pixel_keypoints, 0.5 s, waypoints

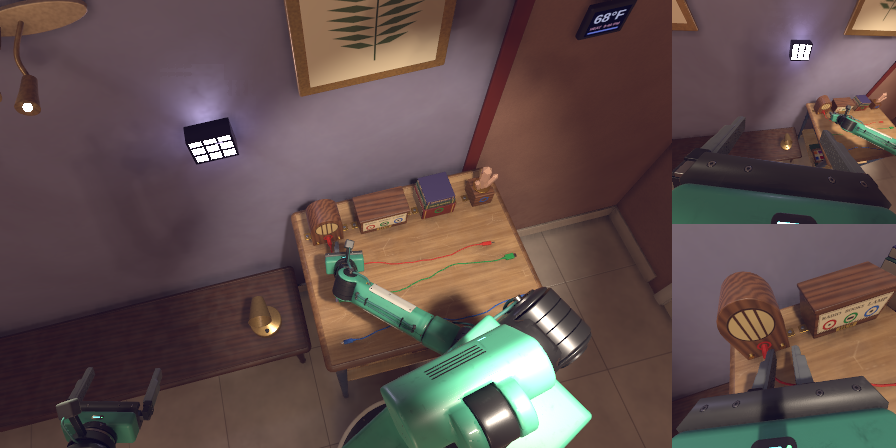R 21 67 1611, -5 -48 88, 100 -8 1, 23. L -382 274 931, -1 -52 85, 100 2 3, 110. Base. Camera 2381, -5 -45 -89

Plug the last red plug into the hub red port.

R549545509552513509570526499 L263811500324725501251724500 B500500500
